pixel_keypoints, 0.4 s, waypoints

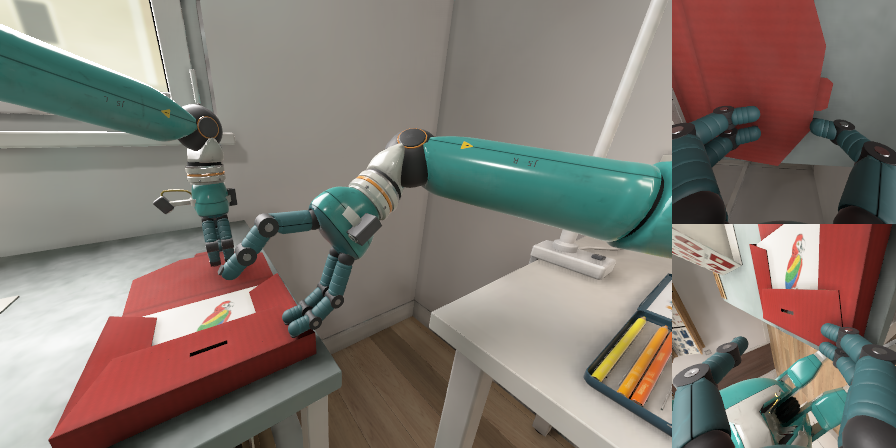R -71 75 256, -71 67 -21, 52 70 49, 81, tips 0 -49 146, 12 48 147, -12 48 147. L -222 66 468, 2 95 31, -48 -26 84, 49, tips 0 35 131, 12 -31 131, -12 -31 131. Base. Head 0 20. Camera 970, 0 -94 -34

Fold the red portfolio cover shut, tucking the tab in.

R513503505396567491466654517t500500500i500516498m500512498 L374427447384517440386532461t500496498i500499500m500500500 B500500500 E498500
